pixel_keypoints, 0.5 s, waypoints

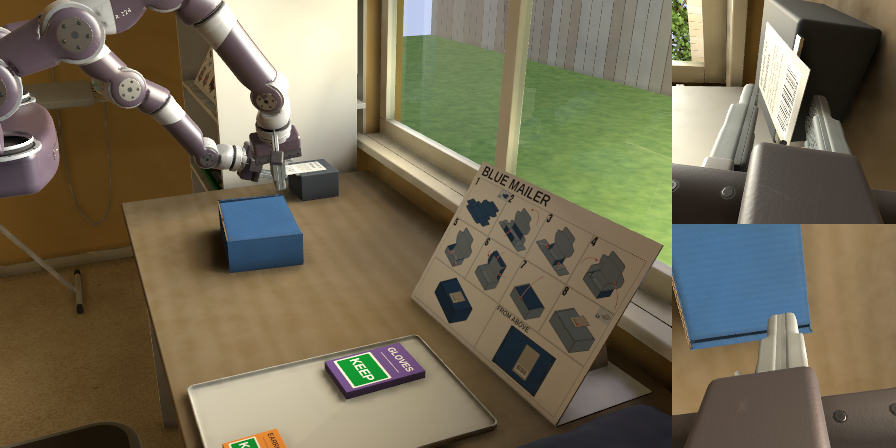R -120 -89 1429, 2 72 69, 95 -23 21, 0. L -139 -154 1845, 89 13 44, -27 92 28, 40. Base. Camera 667, -1 -92 -39

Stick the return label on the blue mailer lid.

R438367500436437499448433500 L407403499448420497449409503 B500500500
